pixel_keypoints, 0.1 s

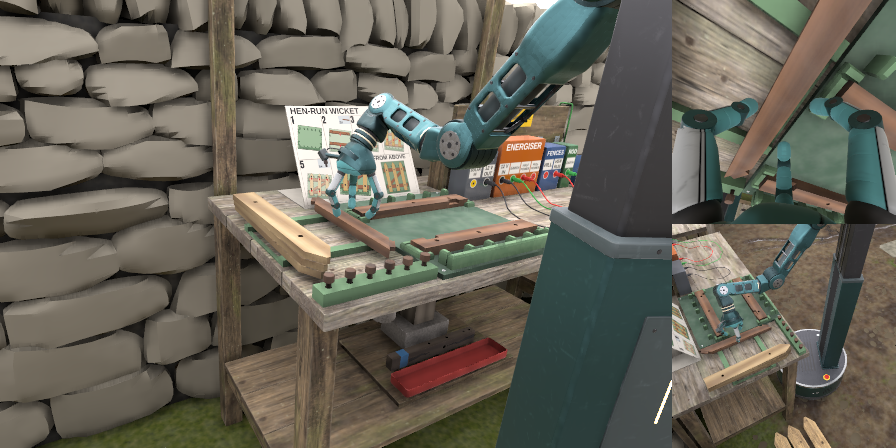R 41 -37 1079, -6 94 35, 86 -13 50, 69, tips 0 -43 152, 37 22 152, -37 21 153. Base. Camera 388, 6 -94 -35

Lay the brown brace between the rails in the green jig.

R519410504500486504531480504t500501501i500500500m500500501 B500500500
